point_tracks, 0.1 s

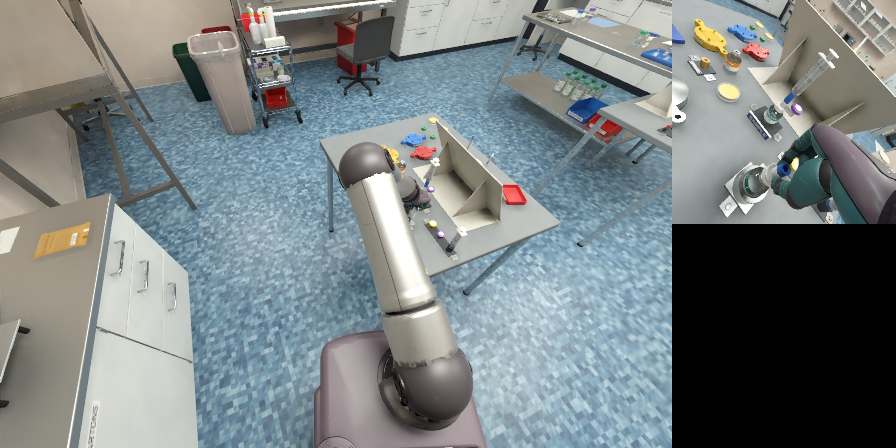R 287 -59 1000, 3 59 81, 74 -55 38, 4, tips 15 33 124, 16 58 126, 7 45 63, -10 42 56, -22 42 51. Base. Camera 1748, 0 -59 -80
0: (416.1, 186.1, 0.903)
1: (407.1, 209.4, 0.995)
2: (410.9, 206.2, 1.004)
3: (0.015, 0.033, 0.124)
4: (0.016, 0.058, 0.126)
5: (0.007, 0.045, 0.063)
6: (-0.010, 0.042, 0.056)
7: (-0.022, 0.042, 0.051)
base: (0.000, 0.000, 0.000)

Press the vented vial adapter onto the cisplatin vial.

0: (414.5, 187.8, 0.908)
1: (406.8, 210.4, 1.002)
2: (410.1, 207.6, 1.010)
3: (0.016, 0.044, 0.121)
4: (0.018, 0.046, 0.122)
5: (0.006, 0.045, 0.062)
